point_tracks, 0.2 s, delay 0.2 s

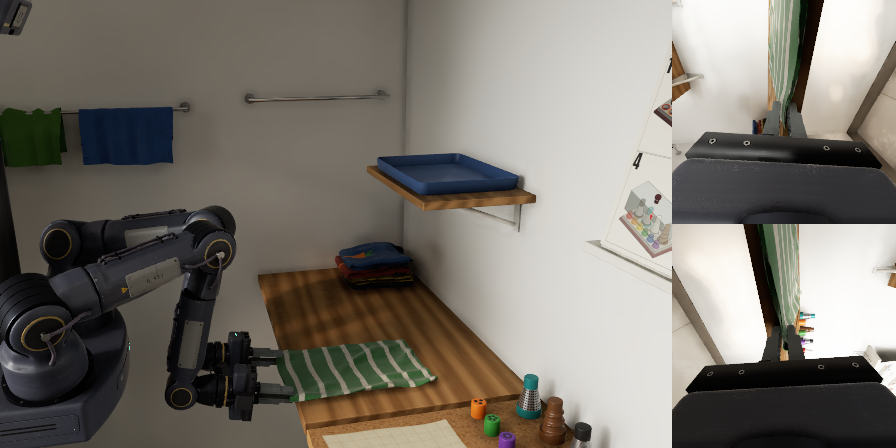R -105 370 1355, 97 11 21, 16 -96 -24, 9. L -144 324 1518, 95 8 30, -16 96 23, 10. Base. Camera 729, -1 -96 -27
0: (230.9, 390.6, 1.330)
1: (285.6, 399.6, 1.358)
2: (287.5, 387.5, 1.351)
10: (226.3, 355.5, 1.481)
11: (274.9, 362.1, 1.521)
12: (276.6, 350.8, 1.514)
base: (0.000, 0.000, 0.000)

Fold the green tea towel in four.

0: (230.8, 390.5, 1.330)
1: (285.5, 399.2, 1.358)
2: (287.3, 387.6, 1.351)
10: (226.1, 355.6, 1.481)
11: (274.7, 362.2, 1.521)
12: (276.5, 350.9, 1.514)
